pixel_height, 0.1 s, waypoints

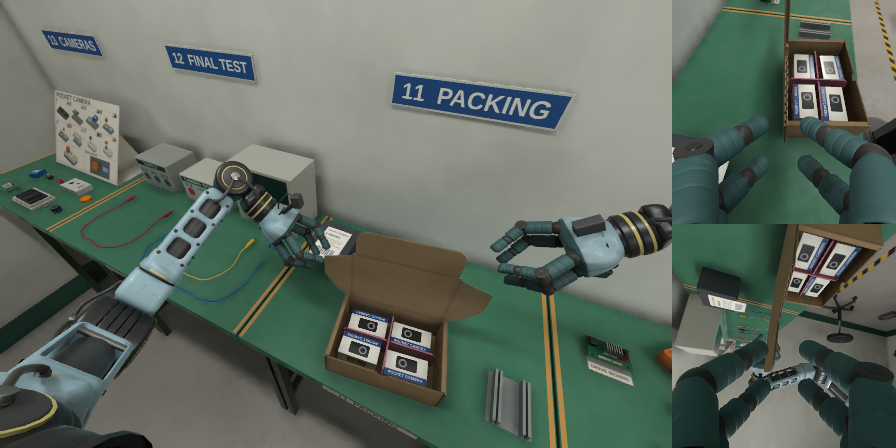R 276 350 294, -80 58 16, -12 11 -99, 24, tips 19 -20 131, 19 20 131, -19 20 131, -19 -20 131. L -43 448 400, 71 67 -23, -30 -1 -95, 24, tips 19 20 131, 19 -20 131, -19 -20 131, -19 20 131. Base. Camera 634, 0 67 74, 100 0 0

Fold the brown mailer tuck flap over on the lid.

R487258279491521520499t500500500i500500500m500500501r500500500 L315253187500500500499t500499500i500500500m500500500r500500499 B500500500
